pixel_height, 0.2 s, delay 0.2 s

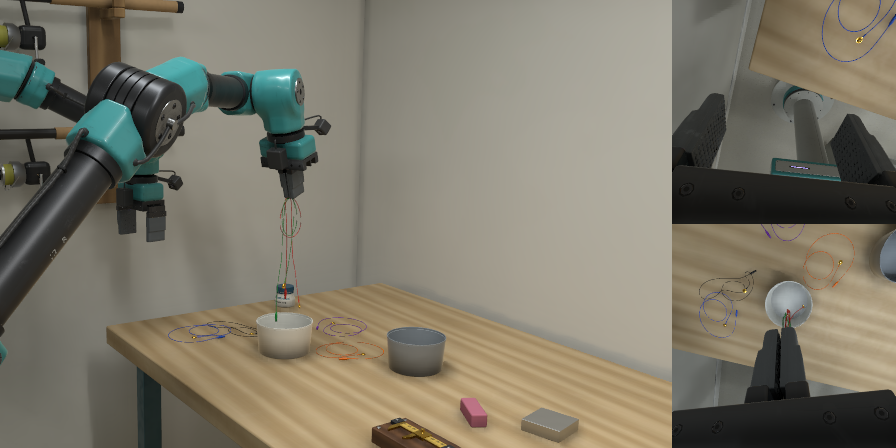R -75 203 1514, 14 96 24, 86 0 -51, 1. L -394 315 1630, 0 100 0, 72 0 -70, 94. Camera 521, 0 17 98, 100 -3 0

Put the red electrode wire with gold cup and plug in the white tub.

R297212273500500500502 L140231206
